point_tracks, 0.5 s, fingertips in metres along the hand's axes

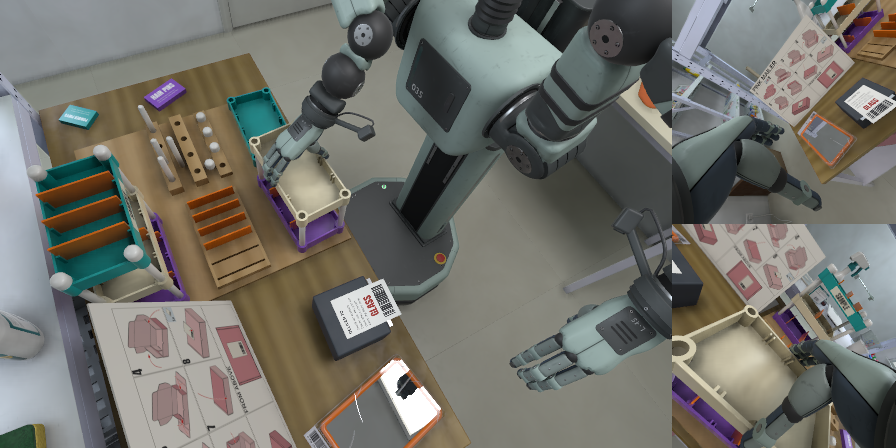R -73 -106 732, -6 45 89, -84 46 -29, 81, tips 13 -22 97, 18 96 100, 4 96 102, -10 95 99. L 261 147 463, -8 43 90, 84 -46 30, 81, tips 13 10 103, 18 -89 104, 3 -89 105, -11 -90 102. Base. Camera 1576, 8 -44 -90
0: (295.2, 126.8, 0.625)
1: (319.3, 158.2, 0.747)
2: (274.3, 179.7, 0.717)
3 thumb: (0.013, -0.022, 0.097)
4 index: (0.018, 0.096, 0.100)
5 middle: (0.004, 0.096, 0.102)
6 ring: (-0.010, 0.095, 0.099)
10: (621.5, 323.2, 0.356)
11: (573.8, 320.4, 0.478)
12: (518.8, 365.4, 0.449)
13 thumb: (0.013, 0.010, 0.103)
14 index: (0.018, -0.089, 0.104)
15 middle: (0.003, -0.089, 0.105)
16 ring: (-0.011, -0.090, 0.102)
base: (0.000, 0.000, 0.000)

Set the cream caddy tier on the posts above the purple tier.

0: (295.7, 134.3, 0.642)
1: (319.3, 163.9, 0.764)
2: (275.4, 185.2, 0.735)
3 thumb: (0.008, -0.007, 0.103)
4 index: (0.017, 0.077, 0.105)
5 middle: (0.004, 0.086, 0.104)
6 ring: (-0.009, 0.084, 0.102)
10: (622.1, 323.4, 0.356)
11: (574.2, 320.5, 0.478)
12: (519.2, 365.6, 0.449)
